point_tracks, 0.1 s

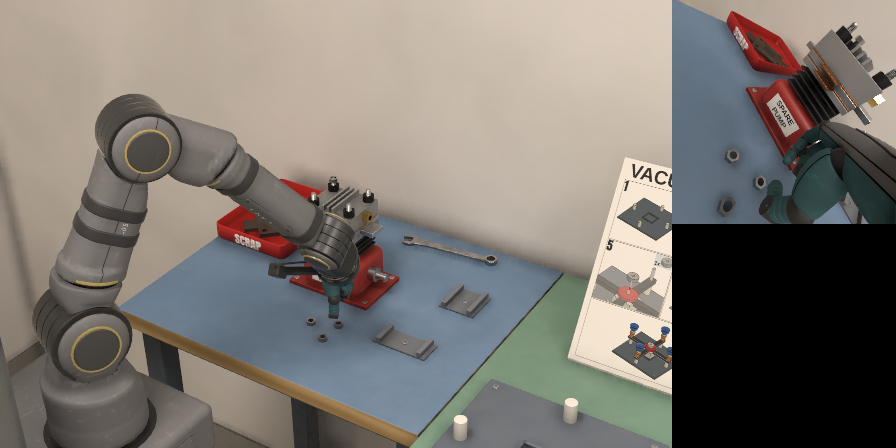R 5 128 1701, 4 85 52, 23 -51 83, 12, tips 15 22 91, 14 57 91, 5 36 62. Camera 1847, -4 -85 -52
0: (335.8, 240.3, 1.639)
1: (336.1, 313.2, 1.688)
2: (341.0, 300.8, 1.715)
3: (0.015, 0.022, 0.091)
4: (0.014, 0.057, 0.091)
5: (0.005, 0.036, 0.062)

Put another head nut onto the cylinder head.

0: (336.2, 246.6, 1.643)
1: (336.6, 319.1, 1.693)
2: (341.3, 306.7, 1.719)
5: (0.005, 0.037, 0.062)
